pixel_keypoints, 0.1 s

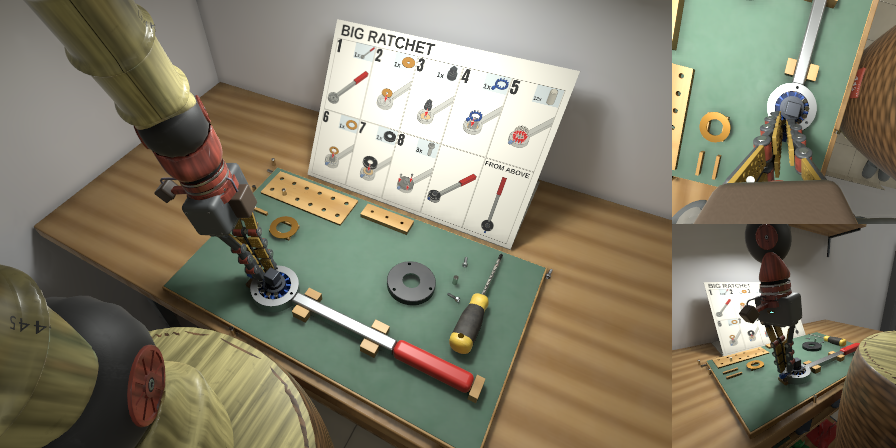R -124 67 742, 25 68 69, -24 74 -63, 6. Camera 654, -6 -66 -75

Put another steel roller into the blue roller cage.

R391485500424554497420570502
